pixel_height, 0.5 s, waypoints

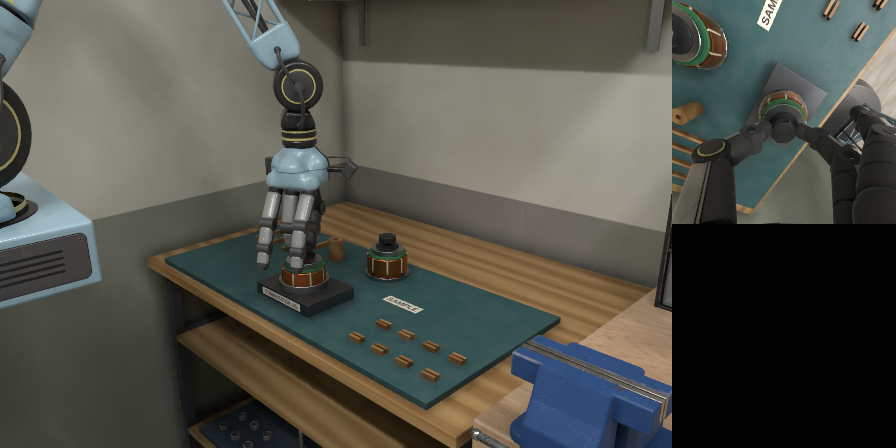R -68 377 1023, 0 100 0, -36 -1 -93, 27, tips 0 -27 175, 30 94 176, 0 23 177, -30 98 175. Camera 497, -1 32 95, 100 3 0

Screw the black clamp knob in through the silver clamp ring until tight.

R303242118499516500485t500527489i500500500m500462481r500501499
